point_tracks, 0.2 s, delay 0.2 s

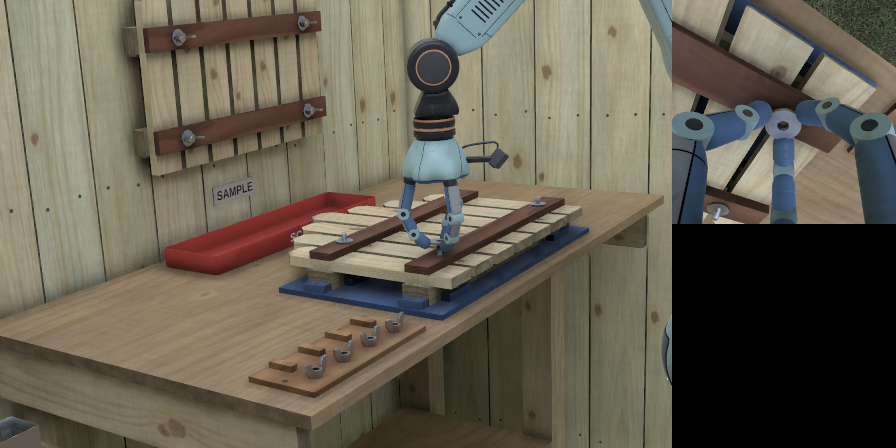R 150 21 1455, 6 97 24, -58 23 -78, 23, tips 0 -19 146, 17 9 146, -17 10 146. Base. Camera 467, -6 -97 -24
0: (434.6, 156.5, 1.426)
1: (445.2, 234.0, 1.471)
2: (430.6, 241.1, 1.438)
3: (0.000, -0.019, 0.146)
4: (0.017, 0.009, 0.146)
5: (-0.017, 0.010, 0.146)
base: (0.000, 0.000, 0.000)

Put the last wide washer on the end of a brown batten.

0: (434.6, 161.2, 1.428)
1: (442.7, 239.7, 1.467)
2: (433.3, 244.3, 1.445)
3: (0.000, -0.014, 0.144)
4: (0.012, 0.005, 0.143)
5: (-0.012, 0.005, 0.144)
